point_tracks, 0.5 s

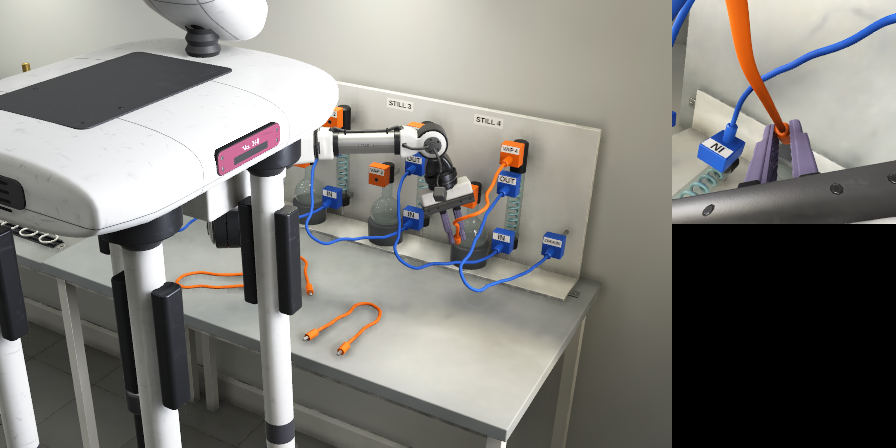R 265 26 1889, 28 90 33, -96 28 4, 14. Base. Camera 999, 1 -90 -44
0: (442.4, 184.8, 1.850)
1: (462.9, 232.6, 1.889)
2: (448.1, 237.0, 1.890)
base: (0.000, 0.000, 0.000)

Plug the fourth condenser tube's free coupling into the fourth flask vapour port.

0: (447.0, 180.7, 1.806)
1: (458.4, 225.8, 1.872)
2: (449.1, 226.5, 1.877)
